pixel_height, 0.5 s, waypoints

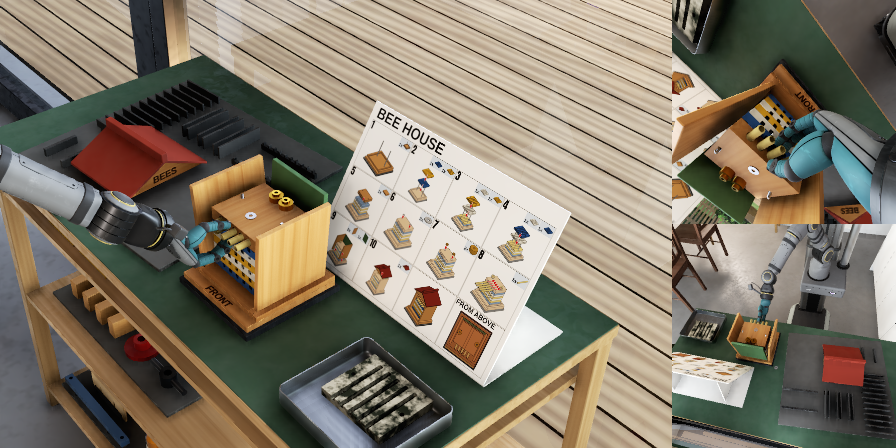R -171 987 1273, 76 4 64, -3 100 -3, 18, tips 12 24 104, 20 55 105, 5 55 105. Base. Camera 1131, 0 60 80, 100 -1 0

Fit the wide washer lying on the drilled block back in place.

R206234158500500500501t500500500i500501499m500500500 B500500500
